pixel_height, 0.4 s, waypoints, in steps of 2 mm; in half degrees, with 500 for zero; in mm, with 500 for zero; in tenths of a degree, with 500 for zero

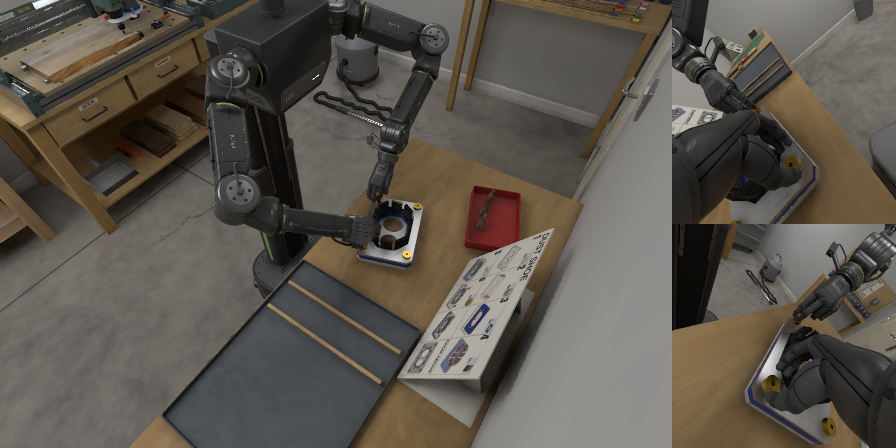R 32 950 704, 0 100 0, 34 0 94, 28, tips 13 19 104, 20 60 105, 5 60 105, -8 34 55, -18 33 50. L 79 951 892, -1 100 2, 45 -1 89, 28, tips 13 -19 104, 20 -60 105, 5 -60 105, -8 -34 55, -18 -33 50. Base. Camera 1873, -4 78 63, 100 5 0

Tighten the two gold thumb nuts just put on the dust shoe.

R363243453500463500499t500500500i500499500m500500500r500500499l500500500 L377196452498459498501t500500500i500501500m500500500r500500500l500500500 B500500500
